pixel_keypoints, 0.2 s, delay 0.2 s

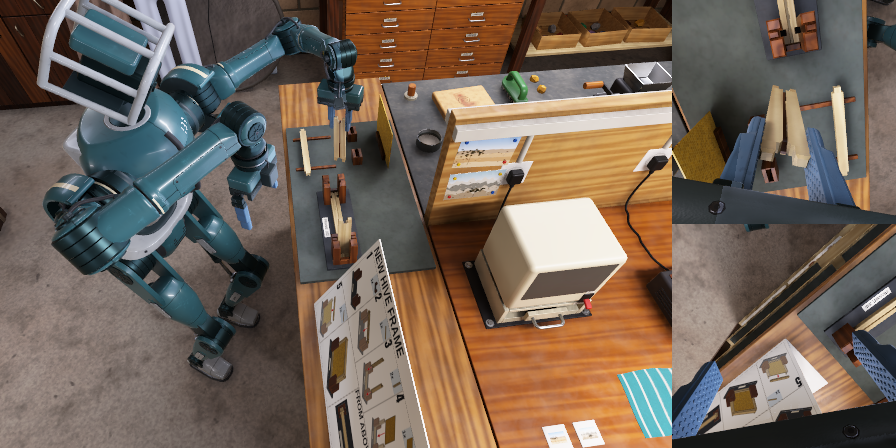R -159 -45 929, 0 61 79, 35 -74 57, 110. L 11 -270 1214, 0 61 79, -96 -23 17, 32. Base. Camera 1045, 0 -61 -79

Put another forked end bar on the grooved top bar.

R415404500 L500310465495367464503367471 B500500500
